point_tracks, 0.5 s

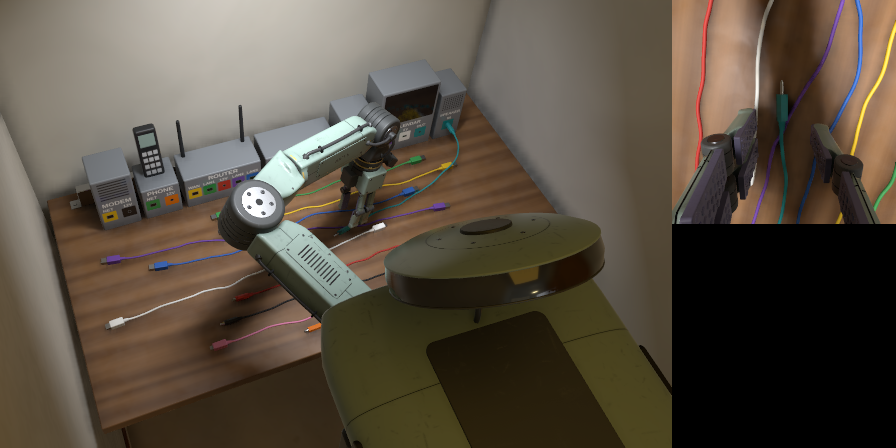R 34 -31 1614, -19 67 72, -57 -67 47, 44. Base. Camera 2123, 6 -61 -79
0: (362.4, 170.0, 1.528)
1: (359.0, 218.8, 1.599)
2: (342.3, 199.7, 1.629)
base: (0.000, 0.000, 0.000)

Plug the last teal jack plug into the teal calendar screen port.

0: (358.0, 175.2, 1.531)
1: (354.8, 218.5, 1.612)
2: (344.7, 207.0, 1.630)
